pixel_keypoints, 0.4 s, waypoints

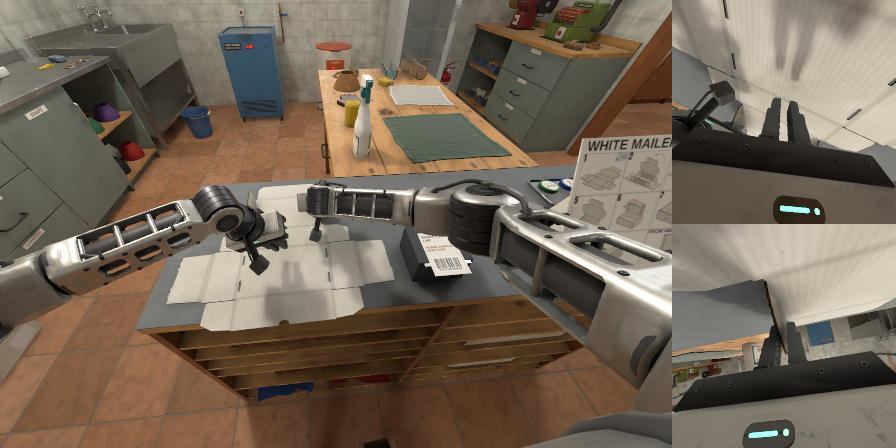R -48 -68 715, -9 -11 99, -99 8 -8, 10. L -133 49 581, 25 34 91, -95 29 15, 11. Base. Head -10 46. Camera 503, 0 -70 -72

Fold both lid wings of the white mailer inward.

R484464501487463500479464501 L419528561441549548450546551 B500500500
